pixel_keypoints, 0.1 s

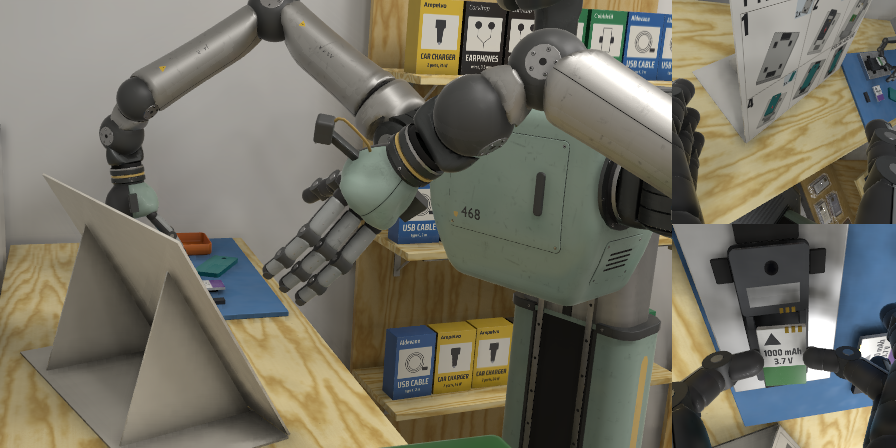R -353 70 1512, 9 98 19, 95 -15 29, 27, tips 0 -24 129, 23 78 145, 0 21 131, -23 78 145. L -35 11 909, -71 49 51, 13 -62 77, 126, tips 0 76 145, 23 -74 147, 0 -74 147, -23 -74 147. Base. Camera 493, 5 -97 -23

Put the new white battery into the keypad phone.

R296465503296564504314560501t500507497i500501500m500489496r500500500 L547429500 B500500500
